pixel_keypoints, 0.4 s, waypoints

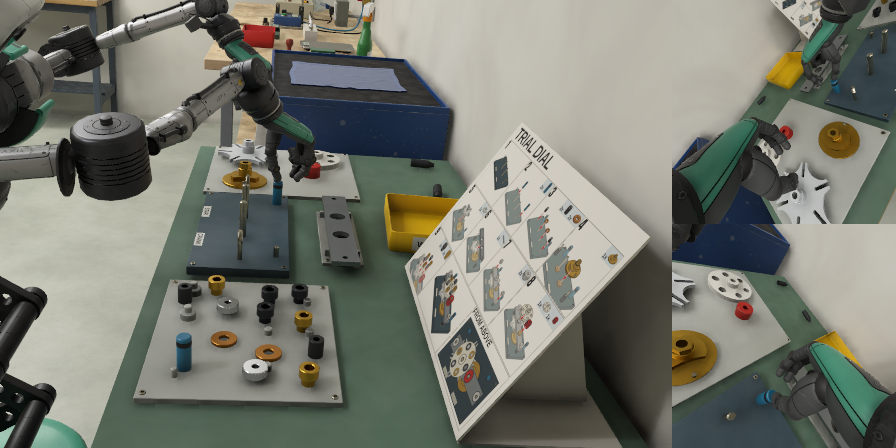R -94 -95 1291, -10 90 42, 85 -14 51, 23, tips 15 28 124, 24 66 126, 6 66 125, -10 41 63, -22 39 58. L -187 -253 1459, -9 91 40, -93 -22 31, 35, tips 15 -21 124, 23 -72 125, 6 -72 125, -10 -40 66, -21 -39 60. Base. Camera 505, 9 -91 -40

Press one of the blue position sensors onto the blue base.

R455346505439438504461433506t500500500i500500500m500500500r500500501l500500501 L415239500401320501425327500t500500500i500500500m500500500r500500501l500500500 B500500500
